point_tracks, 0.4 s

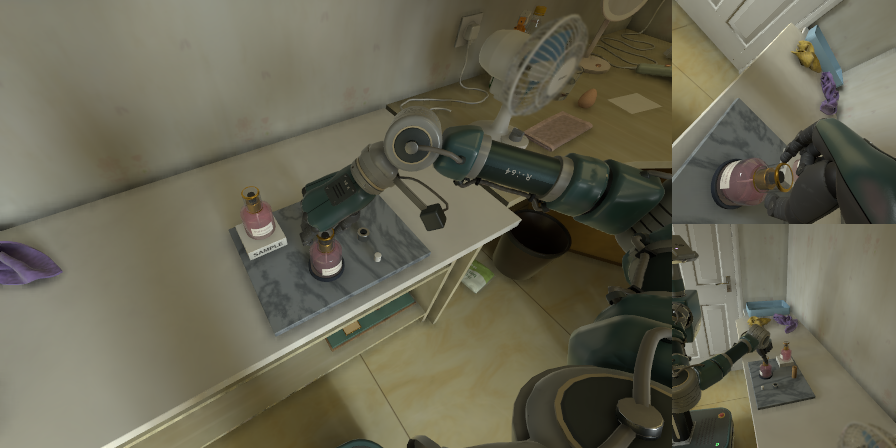R -20 19 538, -17 43 89, -89 32 -32, 25, tips 15 19 124, 15 74 126, 6 45 70, -10 41 61, -22 39 55. Camera 541, 0 -64 -77
0: (334.8, 199.4, 0.431)
1: (334.9, 229.9, 0.545)
2: (310.9, 238.6, 0.531)
3: (0.015, 0.019, 0.124)
4: (0.015, 0.074, 0.126)
5: (0.006, 0.045, 0.070)
6: (-0.010, 0.041, 0.061)
7: (-0.022, 0.039, 0.055)

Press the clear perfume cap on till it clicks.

0: (341.7, 189.9, 0.413)
1: (338.9, 220.2, 0.529)
2: (314.4, 228.8, 0.515)
3: (0.015, 0.020, 0.124)
5: (0.006, 0.044, 0.073)
6: (-0.010, 0.040, 0.066)
7: (-0.021, 0.039, 0.059)
